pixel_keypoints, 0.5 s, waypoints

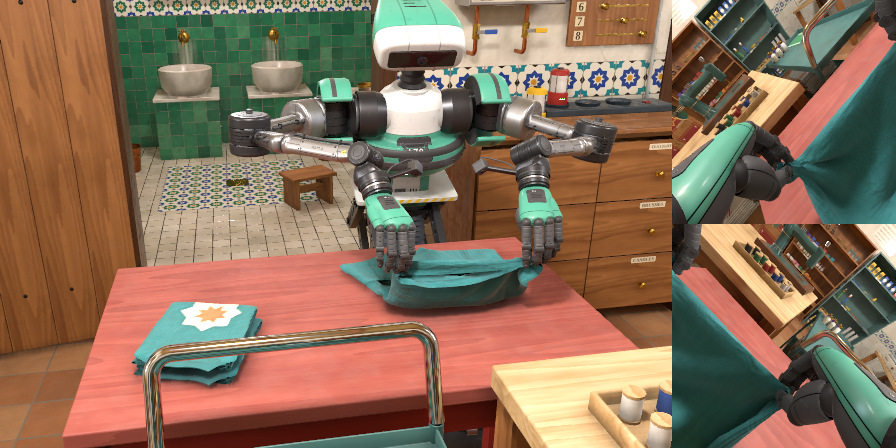R 119 78 1244, 3 98 20, 39 17 -91, 0, tips 15 47 121, 21 57 126, 4 56 124, -13 52 122, -28 54 109. L 373 66 1272, 4 98 21, 13 -21 97, 0, tips 16 -47 121, 23 -61 126, 4 -55 124, -12 -52 122, -27 -54 109. Base. Camera 644, -1 -93 -36

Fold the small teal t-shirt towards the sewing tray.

R566520474564612475569616475t503521489i499482493m500494497r500500500l500500500 L701510475699599476700604476t502481489i497520492m500506497r500500500 B500500500
